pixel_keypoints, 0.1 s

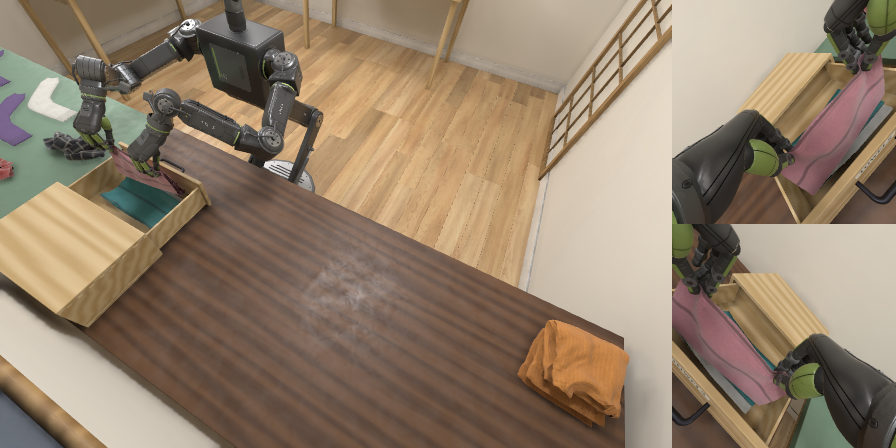R -731 -249 964, -6 62 79, -19 77 -62, 0, tips 17 41 124, 22 53 126, 3 46 125, -13 47 122, -27 49 110. L -564 -168 919, -11 60 79, 74 -49 47, 0, tips 15 -37 125, 21 -51 126, 3 -49 126, -13 -47 121, -28 -49 109. Base. Camera 886, 5 -56 -83

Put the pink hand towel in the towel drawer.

R255341513278387512274392513t504540475i496473486m503488493r500500500l500500500 L303377514322421513316425513t507455474i497527486m503513493l500499500 B500500500
